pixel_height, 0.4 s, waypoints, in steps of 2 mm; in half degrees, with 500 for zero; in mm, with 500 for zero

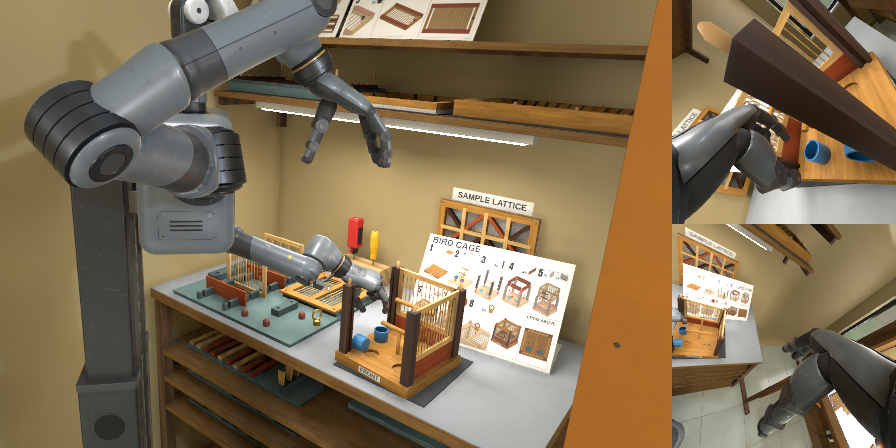R 22 147 875, 0 100 0, 98 0 21, 96, tips 17 -13 122, 29 106 123, 6 107 125, -18 107 121. L 139 636 1349, 31 91 26, -94 24 25, 29, tips 17 -15 124, 26 -77 125, 6 -44 75, -13 -40 67. Camera 1588, 2 29 96, 100 -6 0

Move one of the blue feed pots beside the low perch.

R343155720500500500500t500500500i500500500m500500500r500500500 L377313468501501500501t500500500i500500500m500500500r500500500
